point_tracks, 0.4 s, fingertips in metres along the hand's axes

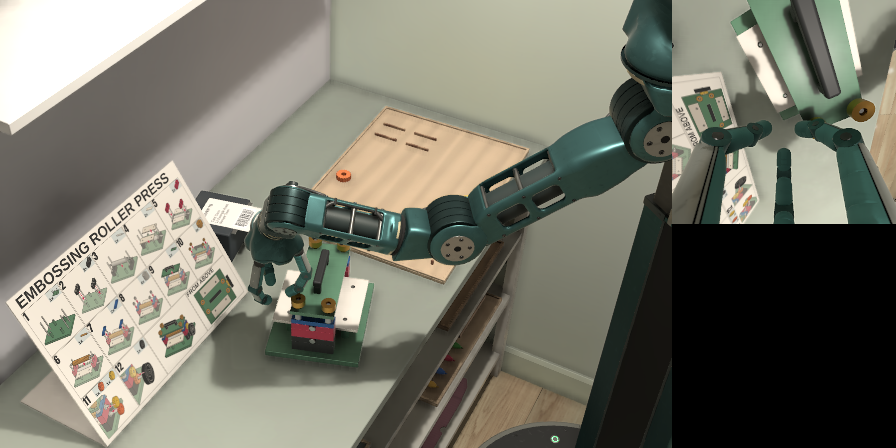R -104 113 1656, -1 76 65, 42 59 -69, 33, tips 0 -25 152, 20 12 152, -22 13 152. Base. Camera 1303, 1 -76 -65
0: (272.9, 235.8, 1.578)
1: (269.6, 278.0, 1.674)
2: (280.9, 297.4, 1.638)
3 thumb: (0.000, -0.025, 0.152)
4 index: (0.020, 0.012, 0.152)
5 middle: (-0.022, 0.013, 0.152)
base: (0.000, 0.000, 0.000)

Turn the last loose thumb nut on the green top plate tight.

0: (290.3, 242.9, 1.566)
1: (285.7, 284.6, 1.663)
2: (297.8, 305.0, 1.625)
4 index: (0.023, 0.014, 0.153)
base: (0.000, 0.000, -0.001)
